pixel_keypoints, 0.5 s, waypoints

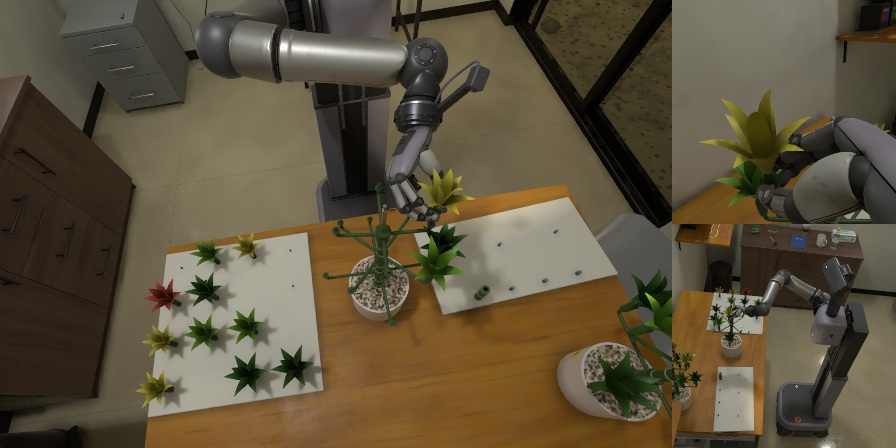R 135 -18 464, 52 84 16, -81 55 -21, 6, tips 13 29 104, 20 46 105, 5 48 105, -8 36 47. Base. Camera 807, -9 -47 -88

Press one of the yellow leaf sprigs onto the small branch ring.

R553370514600477512590489515t501509497i499494498m500496498r500500500
